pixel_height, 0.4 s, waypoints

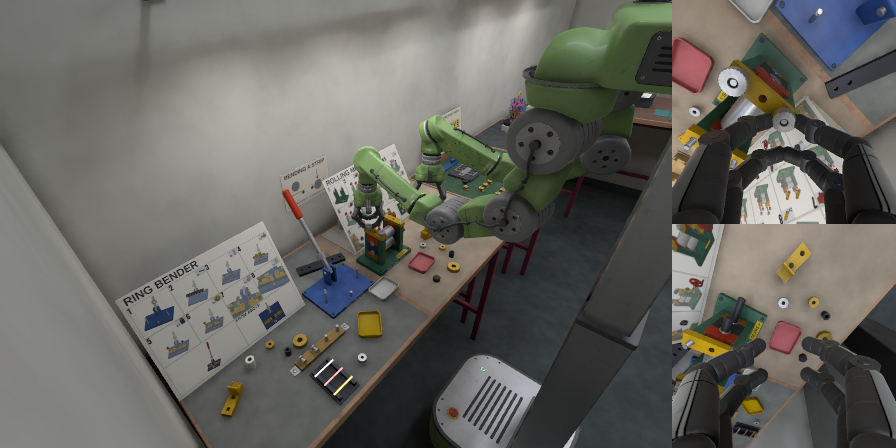R 267 640 983, -4 99 -15, 97 0 -26, 36, tips 18 -26 146, 18 26 147, -18 26 147, -18 -26 146. L 64 678 960, 1 99 16, -100 0 7, 16, tips 18 16 145, 18 -17 146, -18 -4 141, -18 5 141. Base. Camera 841, -4 58 82, 100 7 0

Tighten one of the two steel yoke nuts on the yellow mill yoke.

R426204201500500500501t500500500i500500499m500499500r500500500 L369221164500550500485t500466480i500546468m500532477r500469478 B500500500
